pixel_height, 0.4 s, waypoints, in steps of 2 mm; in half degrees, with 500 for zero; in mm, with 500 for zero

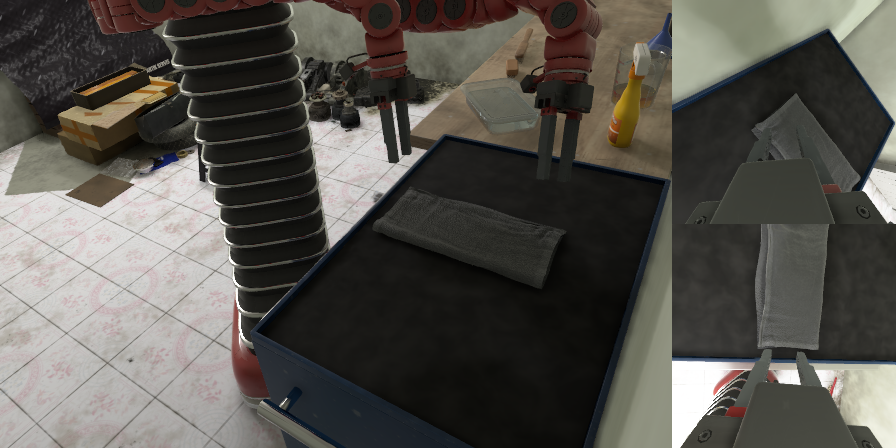R 69 457 787, 8 97 -25, -58 -16 -80, 36. L 301 450 665, -18 82 -54, -87 -39 -31, 36. Camera 1533, -6 61 79, 99 10 0

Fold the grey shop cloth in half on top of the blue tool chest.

R392148545500499500500 L552164549500500500500
